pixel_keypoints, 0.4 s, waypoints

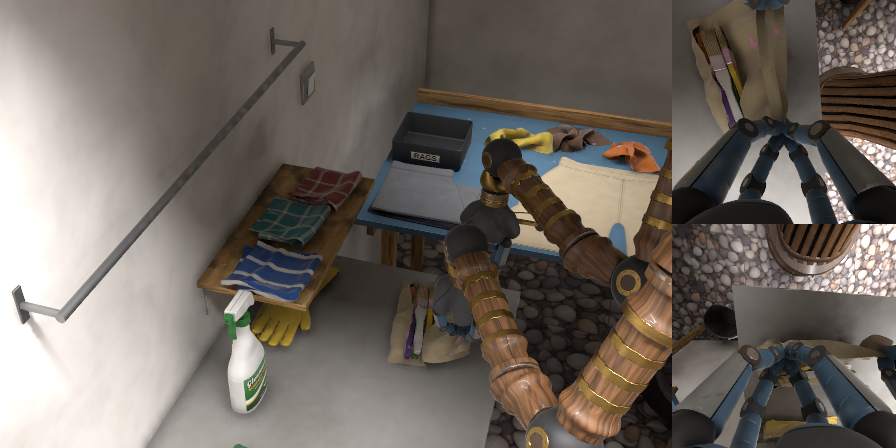R 324 108 1861, -7 87 49, -85 21 -48, 3, tips 0 -11 180, 12 0 180, -1 12 180, -10 -1 178. L 264 216 1715, 11 62 78, 93 -34 15, 0, tips 0 10 178, 13 0 178, 2 -6 176, -9 0 178. Base. Camera 2206, -1 -81 -59

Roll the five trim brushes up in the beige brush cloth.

R652504501647572500641574502t500526482i462499472m501464473r534501473 L628609501t500477484i466500475m498527479r533501475
